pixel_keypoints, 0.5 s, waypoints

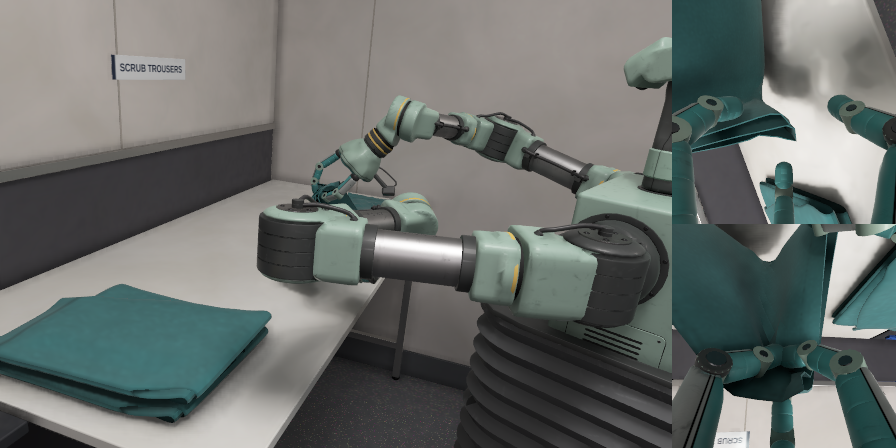R -31 -64 1054, -72 61 34, -51 -12 -85, 0, tips 0 -7 142, 4 1 140, -12 5 144. L 9 76 1025, -51 35 79, 66 75 9, 79, tips 0 49 146, 40 -23 146, -41 -23 146. Base. Camera 1299, 8 -95 -31

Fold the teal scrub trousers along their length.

R525399499490456510479451489t500521486i474486477m533483471 L518518537503569534475521534t500497500i499501500m501501500 B500500500
